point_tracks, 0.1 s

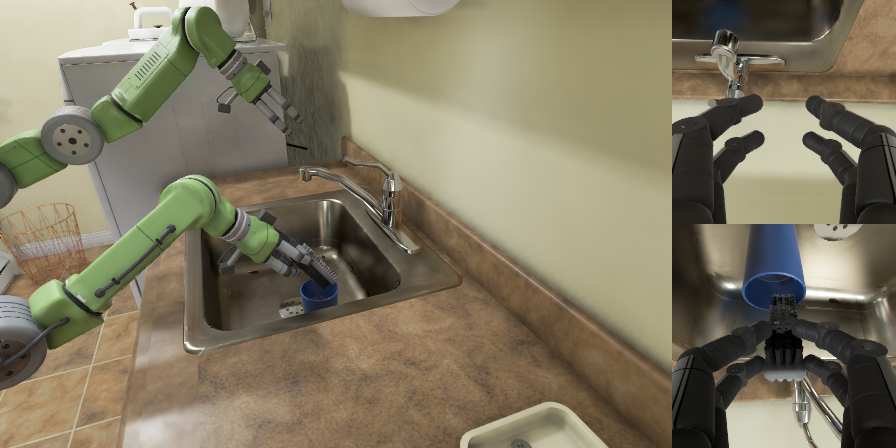R -80 74 785, 61 43 66, -52 -42 75, 16, tips 18 -17 145, 18 15 144, -18 25 147, -18 -25 146. L -106 -233 873, 64 56 53, -31 -44 84, 36, tips 18 26 147, 18 -26 147, -18 -26 146, -18 26 147. Camera 1386, -3 -88 -48
0: (251.7, 234.8, 0.706)
1: (299.8, 263.4, 0.772)
2: (292.0, 254.8, 0.799)
3: (0.018, -0.017, 0.145)
4: (0.018, 0.015, 0.144)
5: (-0.018, 0.025, 0.147)
6: (-0.018, -0.025, 0.146)
10: (248.4, 80.6, 0.810)
11: (285.8, 117.9, 0.896)
12: (290.9, 123.2, 0.849)
13: (0.018, 0.026, 0.147)
14: (0.018, -0.026, 0.147)
15: (-0.018, -0.026, 0.146)
16: (-0.018, 0.026, 0.147)

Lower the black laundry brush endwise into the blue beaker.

0: (255.4, 225.6, 0.701)
1: (299.1, 256.6, 0.773)
2: (294.8, 251.9, 0.788)
3: (0.018, -0.005, 0.140)
4: (0.018, -0.001, 0.137)
5: (-0.018, 0.000, 0.137)
6: (-0.018, 0.000, 0.137)
10: (248.4, 80.6, 0.810)
11: (285.8, 117.9, 0.896)
12: (290.8, 123.2, 0.849)
16: (-0.018, 0.027, 0.146)
